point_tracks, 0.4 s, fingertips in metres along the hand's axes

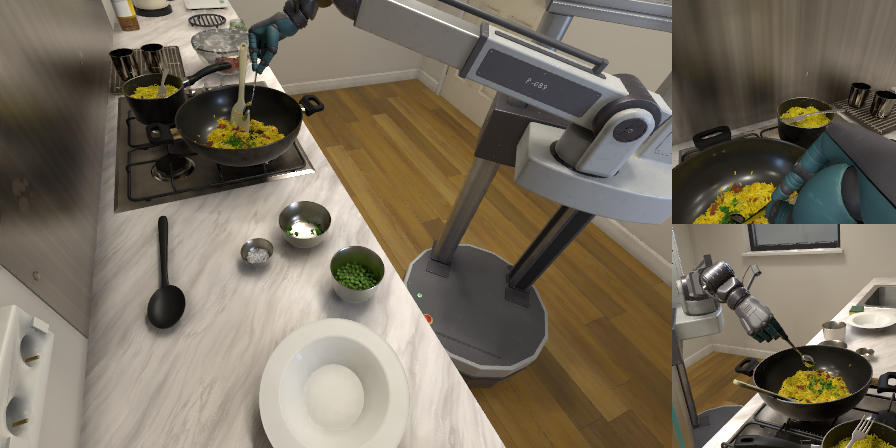R -191 -383 816, -25 94 22, -93 -30 23, 0, tips 16 43 122, 17 54 121, 7 33 71, -8 29 64, -17 31 56. Camera 584, 6 -67 -74
0: (267.4, 13.8, 0.790)
1: (260.8, 67.4, 0.814)
2: (253.7, 65.8, 0.818)
3 thumb: (0.016, 0.043, 0.122)
4 index: (0.017, 0.054, 0.121)
5 middle: (0.007, 0.033, 0.071)
6 ring: (-0.008, 0.029, 0.064)
7 little: (-0.017, 0.031, 0.056)

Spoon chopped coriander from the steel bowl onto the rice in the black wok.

0: (273.9, 10.6, 0.772)
1: (263.6, 62.1, 0.776)
2: (259.5, 63.0, 0.790)
3 thumb: (0.022, 0.070, 0.107)
4 index: (0.021, 0.034, 0.112)
5 middle: (0.007, 0.033, 0.070)
6 ring: (-0.008, 0.029, 0.063)
7 little: (-0.016, 0.031, 0.057)
